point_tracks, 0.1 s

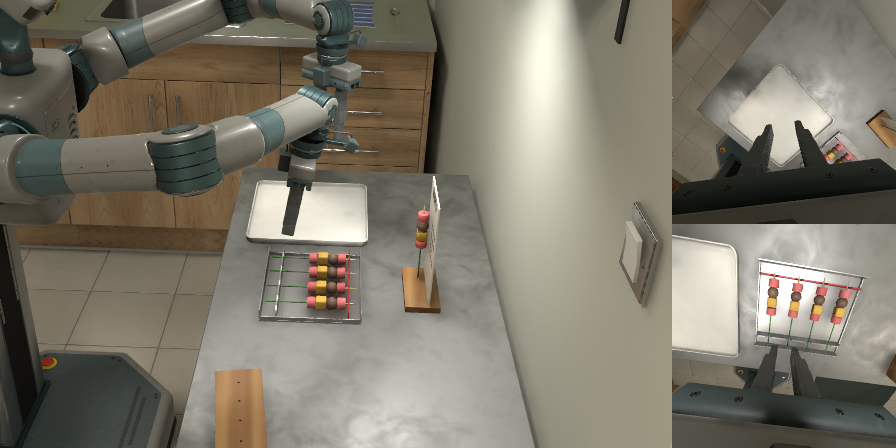R -94 1 1698, -21 84 50, -2 51 -86, 24. L -15 -207 1897, -4 86 51, 79 34 -52, 40. Base. Camera 1005, 3 -86 -51
0: (299.4, 171.6, 1.638)
1: (288.9, 218.3, 1.717)
2: (287.4, 229.3, 1.679)
10: (330.2, 79.7, 1.836)
11: (339.0, 134.2, 1.881)
12: (318.1, 126.7, 1.912)
base: (0.000, 0.000, 0.000)

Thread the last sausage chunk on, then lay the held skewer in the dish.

0: (286.0, 164.3, 1.610)
1: (283.7, 212.9, 1.690)
2: (282.1, 224.1, 1.653)
10: (330.1, 79.8, 1.836)
11: (338.9, 134.3, 1.881)
12: (318.0, 126.7, 1.912)
